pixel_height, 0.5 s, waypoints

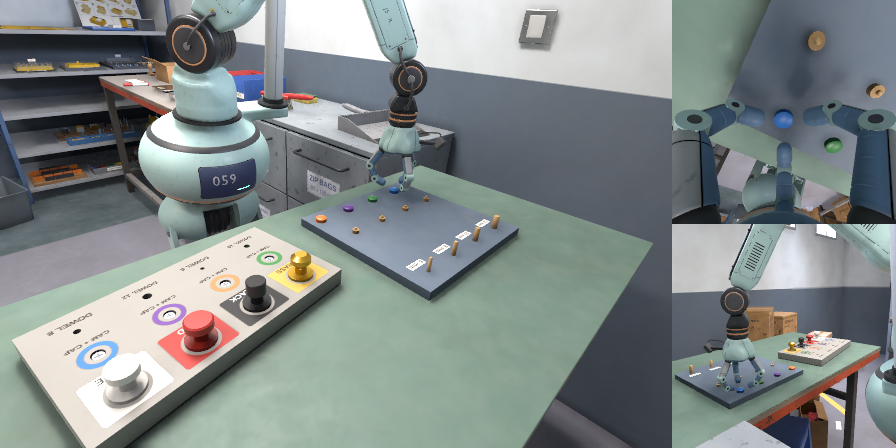R 159 349 854, 0 100 -1, -69 0 -73, 44, tips 0 -30 133, 26 15 133, -26 15 133. Base. Camera 383, 2 47 88, 100 -4 0

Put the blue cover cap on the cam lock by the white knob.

R393191017501500499483t500508500i492496499m508495499 B499500500
